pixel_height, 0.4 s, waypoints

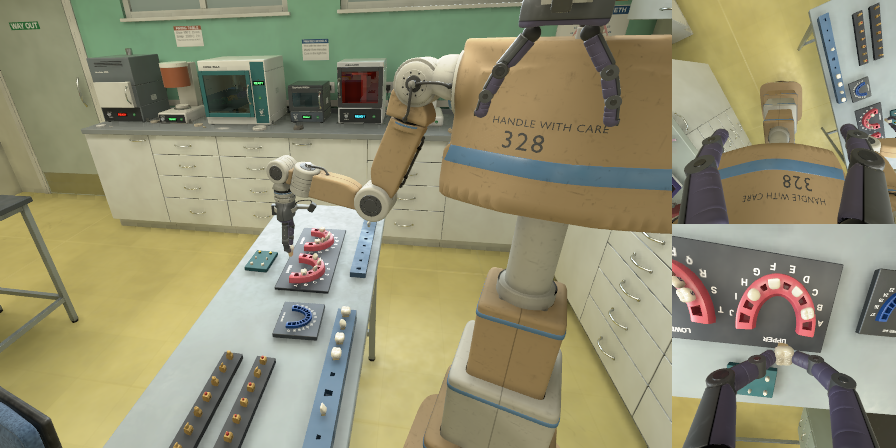R -155 574 964, 0 100 -4, -7 -4 -100, 15, tips 0 -16 145, 0 16 145. L 261 103 494, 0 100 0, -88 0 48, 126, tips 0 75 146, 0 -74 147. Base. Camera 679, -1 46 89, 100 3 0

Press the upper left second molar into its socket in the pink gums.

R300238098501521500485t500526487i500464478 L542110576 B500500500
